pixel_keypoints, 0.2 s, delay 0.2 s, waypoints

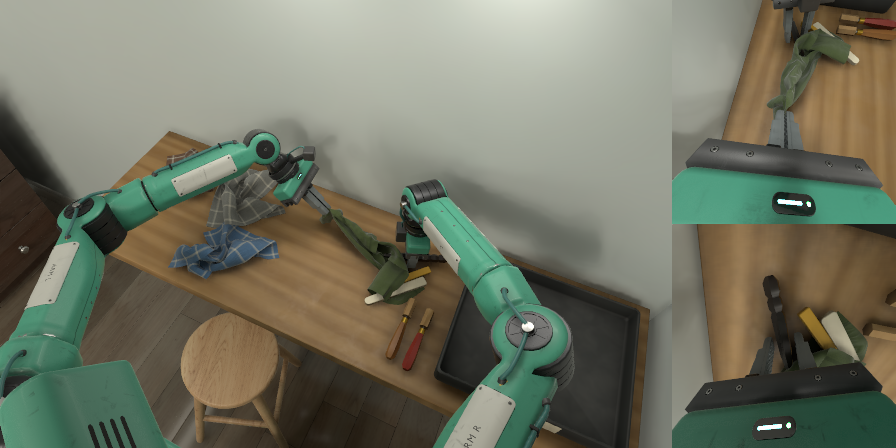R 177 76 1082, 1 60 80, -7 80 -59, 31. L -29 -38 1091, 64 62 46, -42 78 -47, 2. Base. Camera 927, 0 -60 -80

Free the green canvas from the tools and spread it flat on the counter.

R581501500573541492574552509 L453424500486478502489472499 B500499500
